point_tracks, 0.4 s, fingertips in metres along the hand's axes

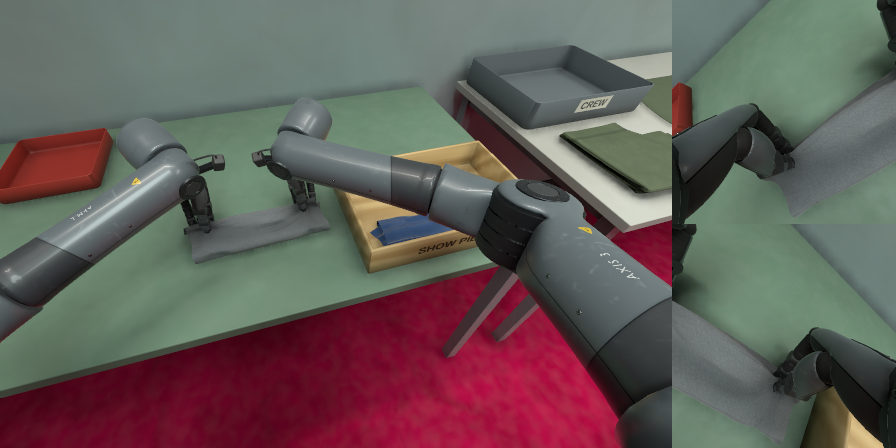R -80 -50 708, 8 83 55, -30 -50 81, 0, tips 16 35 125, 24 49 124, 6 49 125, -13 48 121. L -275 -3 666, 11 85 52, 29 47 -83, 0, tips 16 -35 124, 24 -49 125, 6 -51 125, -13 -48 121. Base. Head 0 49. Camera 536, 0 -66 -75
0: (291.0, 150.2, 0.642)
1: (300.4, 203.1, 0.700)
2: (298.6, 199.1, 0.716)
3 thumb: (0.016, 0.035, 0.125)
4 index: (0.024, 0.049, 0.124)
5 middle: (0.006, 0.049, 0.125)
6 ring: (-0.013, 0.048, 0.121)
10: (186.2, 168.8, 0.604)
11: (205.7, 223.9, 0.657)
12: (206.2, 219.5, 0.674)
13 thumb: (0.016, -0.035, 0.124)
14 index: (0.024, -0.049, 0.125)
15 middle: (0.006, -0.051, 0.125)
16 ring: (-0.013, -0.048, 0.121)
base: (0.000, 0.000, 0.000)
head: (0.002, 0.849)

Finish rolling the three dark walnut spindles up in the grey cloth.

0: (292.0, 148.0, 0.614)
1: (300.5, 201.0, 0.682)
2: (298.5, 196.2, 0.697)
3 thumb: (0.018, 0.052, 0.120)
4 index: (0.024, 0.045, 0.122)
5 middle: (0.006, 0.045, 0.124)
10: (182.5, 166.2, 0.575)
11: (203.8, 221.3, 0.640)
12: (204.0, 216.1, 0.655)
13 thumb: (0.018, -0.049, 0.120)
14 index: (0.023, -0.042, 0.122)
15 middle: (0.006, -0.048, 0.124)
16 ring: (-0.013, -0.049, 0.121)
head: (0.003, 0.848)
